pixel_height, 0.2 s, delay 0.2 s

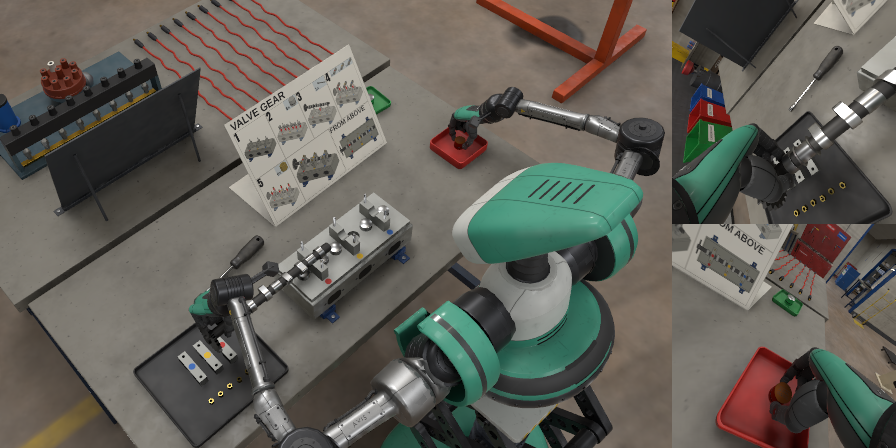R 320 1378 1336, -7 99 -7, -64 1 77, 16, tips 16 26 124, 15 68 125, 7 45 63, -10 43 56, -22 42 51. L -260 1272 695, 4 97 -24, 67 -21 -71, 2, tips 16 -34 124, 16 -58 126, 7 -45 63, -10 -43 56, -22 -42 51. Base. Camera 1404, -1 80 61, 100 2 0

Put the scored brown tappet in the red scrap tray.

R459140026500500500510t499492500i500507500m500499503r500500502l500499501 L223326136500500500498t505471487i506530485m500500500r500501500l500500500 B500500500
